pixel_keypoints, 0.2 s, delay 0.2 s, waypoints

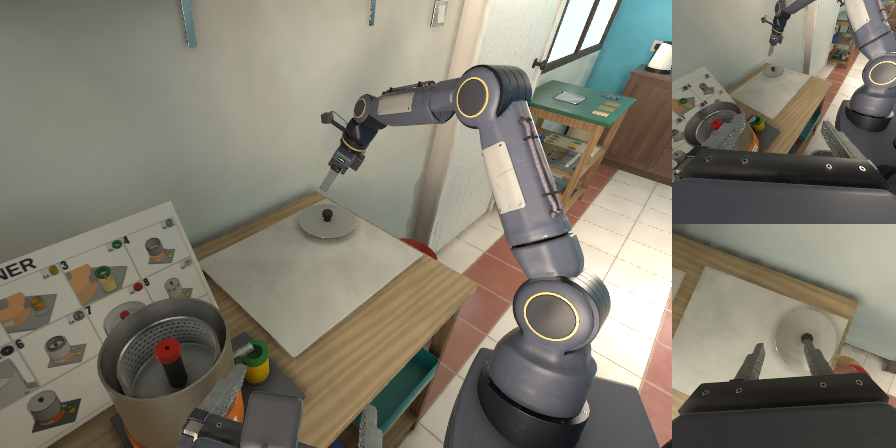R -19 -115 1001, -46 63 62, 30 -55 78, 56. L -30 155 328, 10 -14 99, 96 28 -5, 110. Base. Camera 689, 5 -81 -59

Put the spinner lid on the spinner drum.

R517393549490449551501430547 L423905498536799499394731499 B500499500
